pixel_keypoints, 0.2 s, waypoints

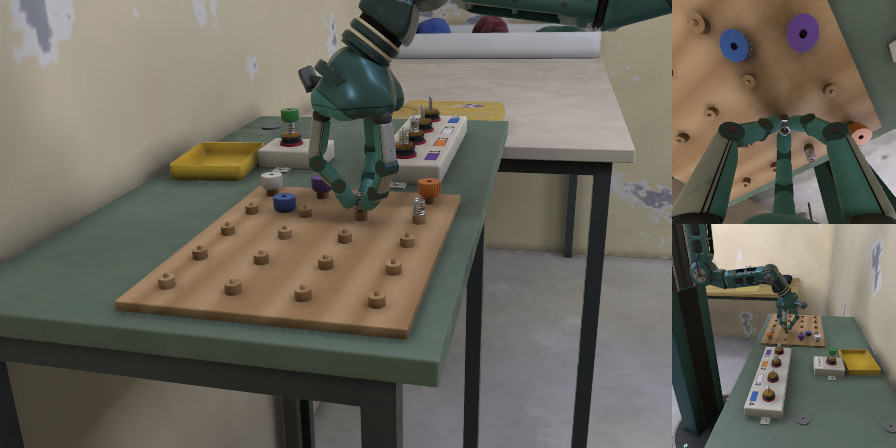R 28 -33 827, 4 94 34, 99 -8 10, 10, tips 0 -13 152, 12 7 152, -11 6 152. Base. Camera 292, -4 -94 -34

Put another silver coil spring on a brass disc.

R521271501516433501534431500t500503498i497498499m504498498 B501500500
